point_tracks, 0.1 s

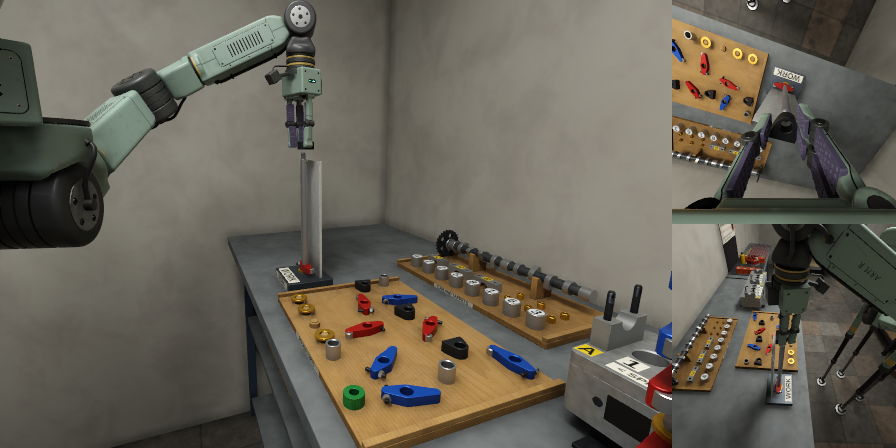R -78 -195 819, 0 98 20, -63 -16 76, 31. Base. Camera 327, 0 -98 -21
0: (300.2, 83.0, 0.795)
1: (307.6, 138.0, 0.800)
2: (295.1, 138.5, 0.839)
base: (0.000, 0.000, 0.000)

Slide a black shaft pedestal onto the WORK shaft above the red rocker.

0: (300.2, 84.9, 0.796)
1: (307.1, 139.9, 0.802)
2: (295.7, 140.3, 0.838)
